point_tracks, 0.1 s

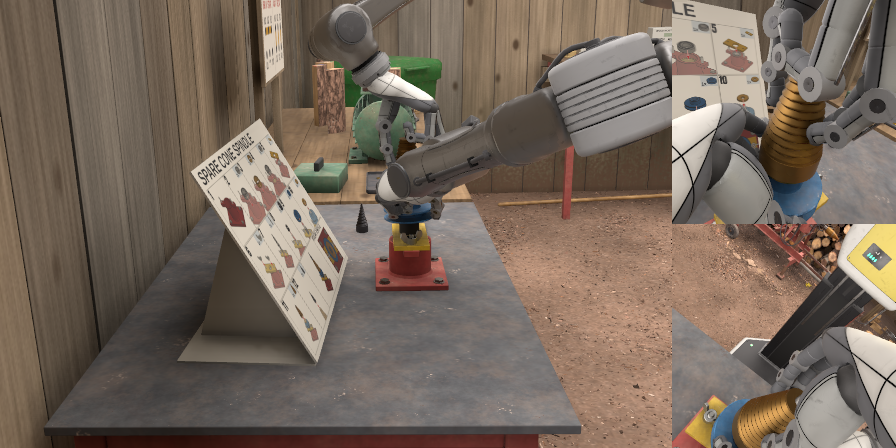R 123 -110 1272, 2 96 29, 100 -3 3, 37, tips 13 19 134, 26 72 136, 7 73 136, -11 43 71. L 131 -27 1294, 27 46 84, 92 14 -37, 43, tips 12 -13 133, 25 -95 135, 7 -49 67, -11 -47 60. Base. Camera 474, -3 -96 -29
0: (409.8, 83.2, 1.238)
1: (392.1, 156.9, 1.272)
2: (426.6, 155.9, 1.273)
3: (0.013, 0.019, 0.134)
4: (0.026, 0.072, 0.136)
5: (0.007, 0.073, 0.136)
6: (-0.011, 0.043, 0.071)
10: (398.1, 169.7, 1.193)
11: (430.7, 209.5, 1.282)
12: (394.9, 204.7, 1.306)
13: (0.012, -0.013, 0.133)
14: (0.025, -0.095, 0.135)
15: (0.007, -0.049, 0.067)
16: (-0.011, -0.047, 0.060)
base: (0.000, 0.000, 0.000)

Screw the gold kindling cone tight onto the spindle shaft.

0: (409.5, 83.7, 1.238)
1: (396.7, 156.4, 1.279)
2: (421.8, 157.4, 1.267)
3: (0.014, 0.027, 0.133)
4: (0.025, 0.068, 0.135)
5: (0.006, 0.071, 0.135)
6: (-0.011, 0.043, 0.070)
10: (397.2, 169.9, 1.193)
11: (425.8, 209.1, 1.285)
12: (398.8, 205.7, 1.303)
13: (0.005, -0.062, 0.117)
14: (0.022, -0.037, 0.117)
